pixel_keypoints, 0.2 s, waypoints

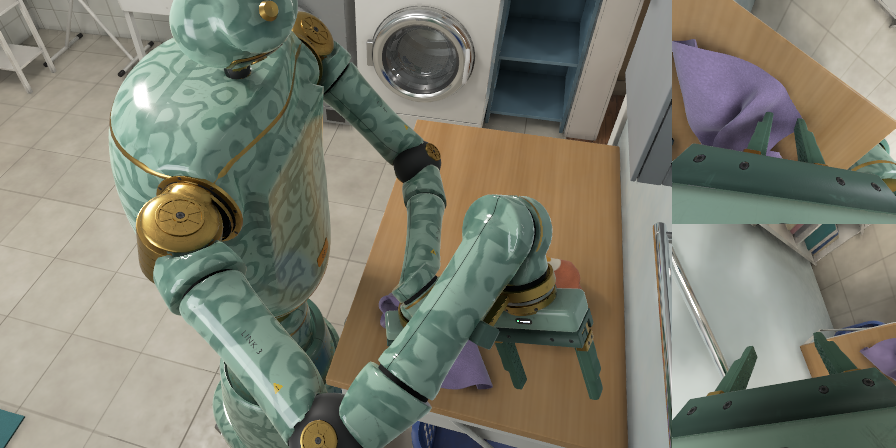R 262 188 676, 38 87 32, -73 7 68, 80. L 151 250 1079, 6 68 73, -100 6 3, 31. Base. Camera 1790, -6 -68 -73

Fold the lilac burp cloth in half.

R689609500 L580644504564696504591694504
